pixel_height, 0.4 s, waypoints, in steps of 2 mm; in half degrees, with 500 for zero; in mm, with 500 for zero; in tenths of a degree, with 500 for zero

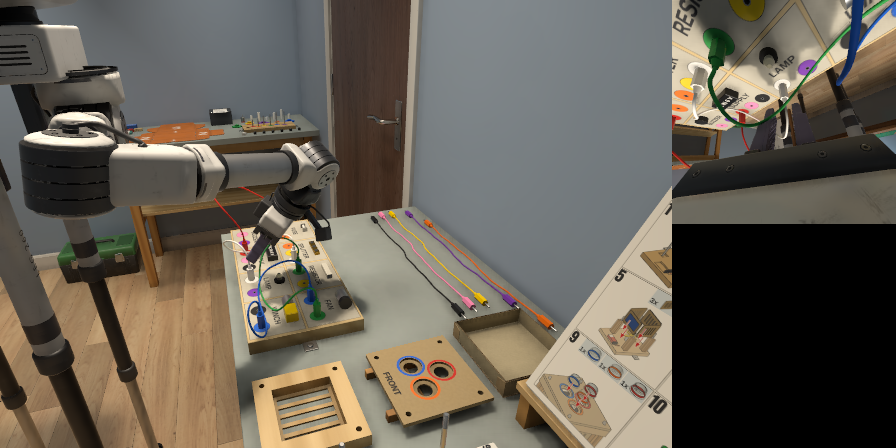R -166 395 720, -56 82 13, -22 0 -97, 23. Base. Camera 1285, -1 43 90, 100 3 0

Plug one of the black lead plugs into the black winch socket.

R275204487498457468500 B500500500
